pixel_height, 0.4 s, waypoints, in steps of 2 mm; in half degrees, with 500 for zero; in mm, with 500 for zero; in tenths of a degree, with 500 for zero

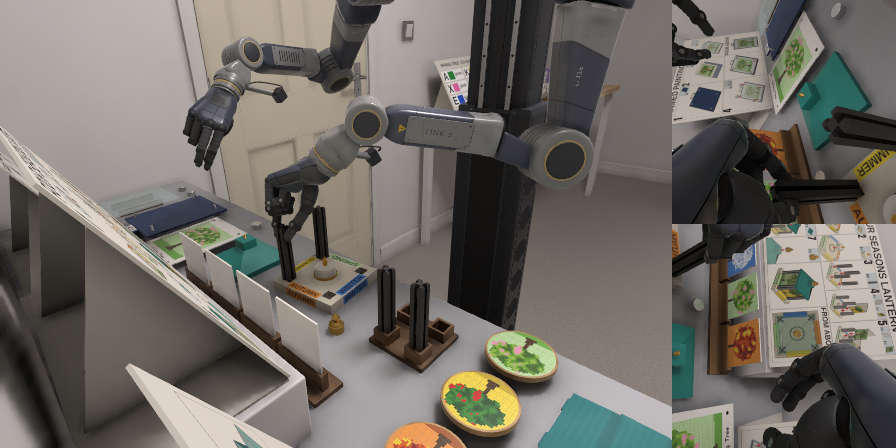R -275 215 801, -46 88 -9, 6 -6 -100, 22, tips 15 28 124, 24 65 125, 6 65 125, -10 40 66, -21 39 59. L -110 309 642, -30 88 -38, 82 4 -57, 3, tips 12 -35 124, 16 -60 125, 7 -45 63, -10 -43 56, -22 -42 51. Base. Camera 1204, -3 42 91, 100 6 0

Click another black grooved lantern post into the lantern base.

R204159494500500500501t500500500i500500500m500500500r500500500l500500500 L283230449500500498497t507466483i507533482r500500500l500500500 B500500500
